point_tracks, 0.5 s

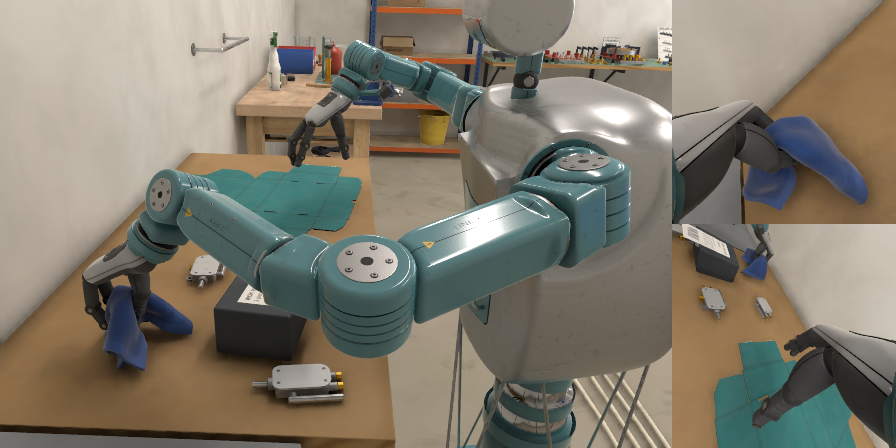R -30 -142 1153, -3 92 40, -87 17 -46, 96, tips 15 -12 123, 21 106 124, 4 106 125. L -300 138 762, -4 92 40, 100 4 -1, 3, tips 15 -33 125, 21 -51 126, 6 -52 125. Base. Camera 1331, 2 -92 -40
0: (322.0, 99.8, 1.105)
1: (344.3, 153.5, 1.180)
2: (296.1, 159.6, 1.127)
3: (0.015, -0.012, 0.123)
4: (0.021, 0.106, 0.124)
5: (0.004, 0.106, 0.125)
10: (110.9, 244.2, 0.714)
11: (130.3, 321.2, 0.762)
12: (113.9, 320.5, 0.762)
13: (0.015, -0.033, 0.125)
14: (0.021, -0.051, 0.126)
15: (0.006, -0.052, 0.125)
base: (0.000, 0.000, 0.000)

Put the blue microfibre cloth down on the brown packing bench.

0: (322.1, 99.7, 1.105)
1: (344.5, 153.4, 1.180)
2: (296.3, 159.5, 1.127)
10: (73.1, 250.1, 0.731)
11: (92.6, 325.1, 0.779)
12: (78.8, 324.4, 0.779)
13: (0.019, -0.069, 0.108)
14: (0.019, -0.028, 0.114)
15: (0.005, -0.041, 0.119)
